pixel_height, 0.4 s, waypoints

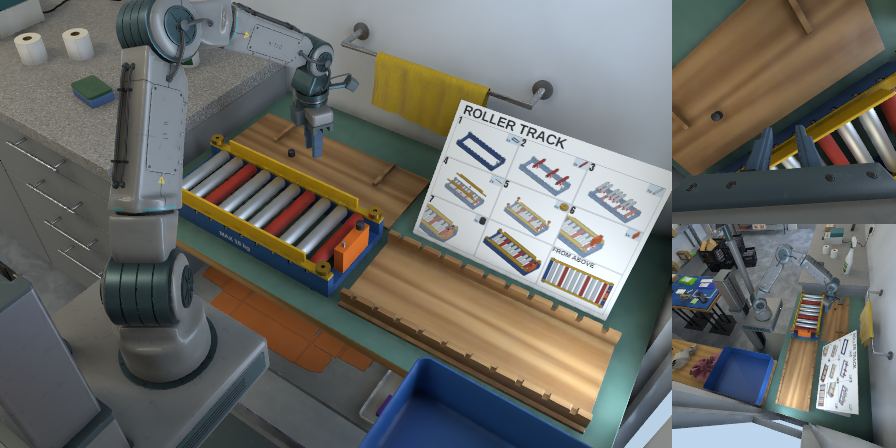R -39 784 1036, 1 100 0, 43 0 -90, 28. Base. Camera 912, 1 70 71, 100 -1 0

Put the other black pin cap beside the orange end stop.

R293130098500500500500 B500500500
